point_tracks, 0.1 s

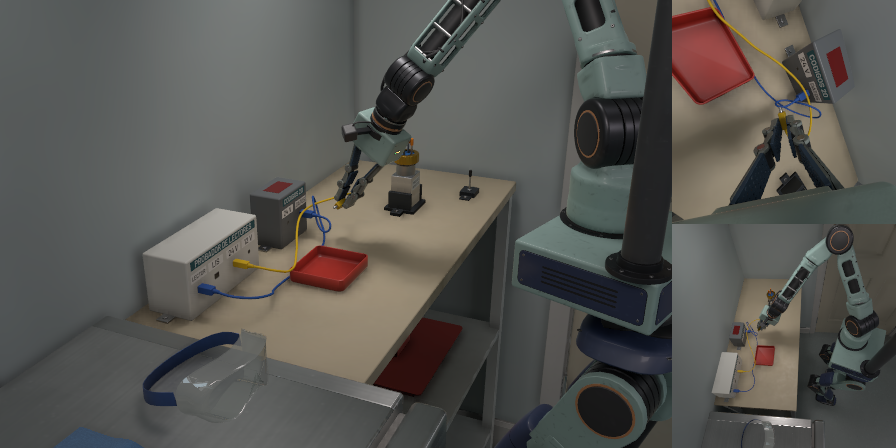R 22 -57 1523, -38 70 61, -69 -65 31, 11. Base. Camera 652, -2 -92 -40
0: (371.1, 148.3, 1.450)
1: (351.7, 199.2, 1.518)
2: (340.8, 189.2, 1.527)
base: (0.000, 0.000, 0.000)

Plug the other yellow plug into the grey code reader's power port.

0: (363.3, 147.8, 1.443)
1: (342.2, 198.7, 1.508)
2: (337.2, 191.9, 1.519)
